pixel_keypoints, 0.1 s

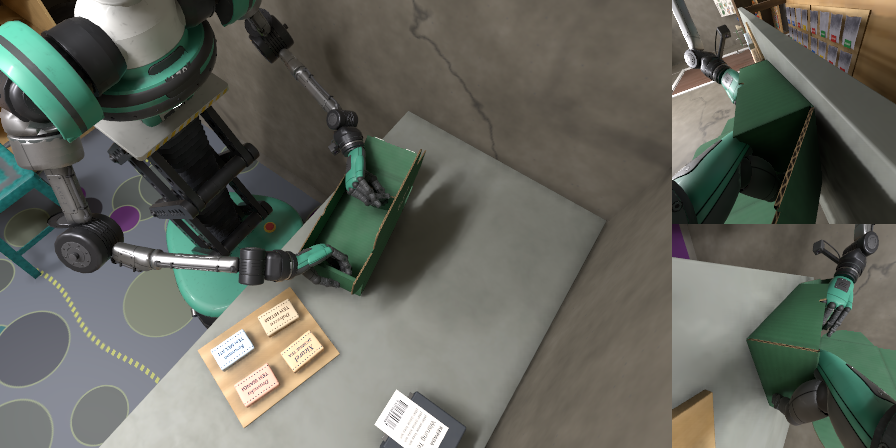R 5 127 981, 67 63 39, 45 -77 46, 5, tips 18 38 123, 21 58 124, 4 58 125, -12 57 121, -27 58 109. L 114 -59 1061, 80 59 10, 51 -76 41, 0, tips 16 -38 123, 21 -50 125, 5 -50 125, -12 -45 120, -28 -88 110. Base. Camera 1755, 1 -48 -88

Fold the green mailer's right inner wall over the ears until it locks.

R463539523500589519503580515t498510496i500499499m500495498r500498499l499500500 L506420504547460501543468501t502473487i498522488m500503499r501504498l500499500 B500500500
